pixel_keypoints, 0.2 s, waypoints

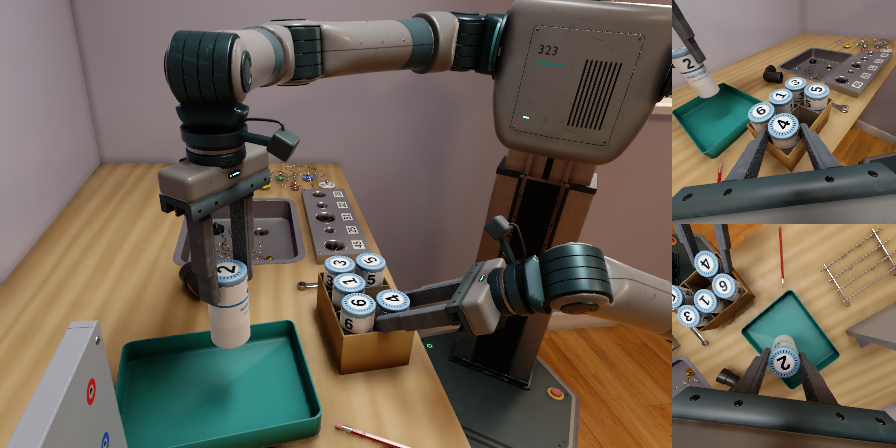R -138 73 581, -4 88 47, -51 38 -77, 51. L 93 135 705, -74 27 61, 51 -37 78, 60. Camera 535, 6 -88 -46

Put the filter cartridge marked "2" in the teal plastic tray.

R375505522397609513363646525 L630611501570610504548652500
